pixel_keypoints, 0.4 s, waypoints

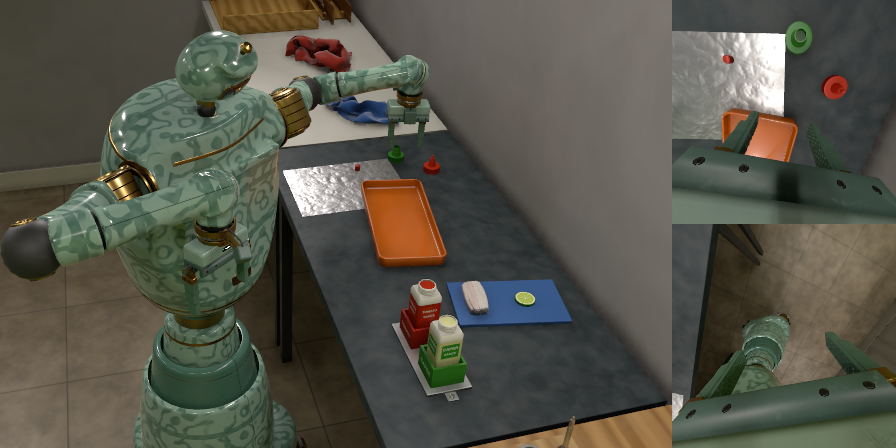R -208 119 1433, -4 82 57, -62 43 -66, 110. L 192 -227 2233, -3 83 56, 100 -1 8, 68. Base. Camera 2053, 4 -82 -57

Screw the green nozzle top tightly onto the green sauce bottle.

R380517500408572500356625500 L564317558573368564549378550
